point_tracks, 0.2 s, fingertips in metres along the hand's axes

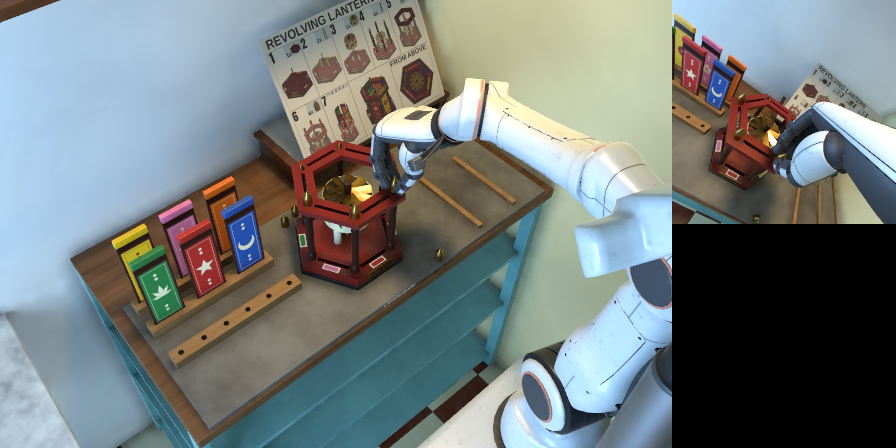R 112 -78 1245, -1 63 78, -63 -61 48, 5, tips 22 55 176, 34 81 177, 9 82 177, -14 58 83, -29 54 77. Base. Camera 1129, -2 -66 -75
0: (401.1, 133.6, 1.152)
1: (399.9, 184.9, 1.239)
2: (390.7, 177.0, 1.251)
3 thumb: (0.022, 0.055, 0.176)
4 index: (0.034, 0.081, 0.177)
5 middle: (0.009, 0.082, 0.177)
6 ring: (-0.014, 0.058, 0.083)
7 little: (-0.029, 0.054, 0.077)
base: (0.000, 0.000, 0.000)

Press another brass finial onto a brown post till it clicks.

0: (401.4, 135.0, 1.154)
1: (399.1, 185.3, 1.242)
2: (391.8, 179.0, 1.252)
3 thumb: (0.025, 0.083, 0.164)
4 index: (0.031, 0.066, 0.172)
5 middle: (0.008, 0.068, 0.170)
6 ring: (-0.014, 0.058, 0.082)
7 little: (-0.028, 0.054, 0.077)
